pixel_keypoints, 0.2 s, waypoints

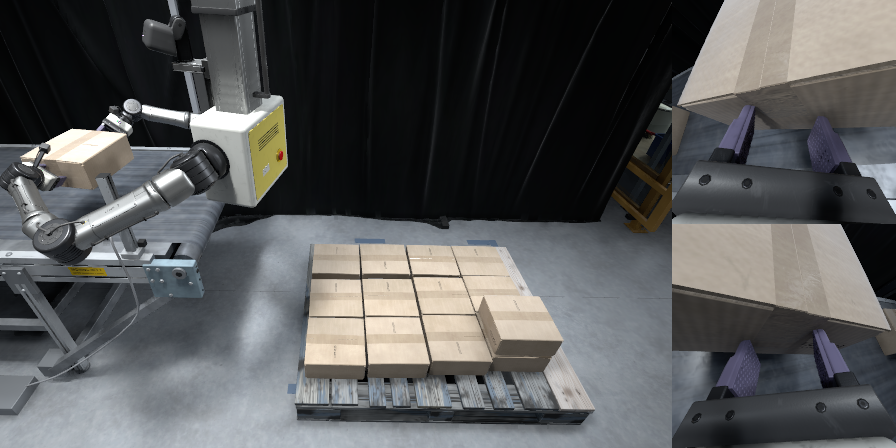R -935 -340 1507, -44 81 -38, -80 -55 -25, 60. L -981 -168 1279, -17 -18 97, 80 54 25, 60. Base. Camera 1621, 2 -80 -60

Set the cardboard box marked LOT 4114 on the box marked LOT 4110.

R285327479273365476256350477 L197403491230412492206392491 B500500500
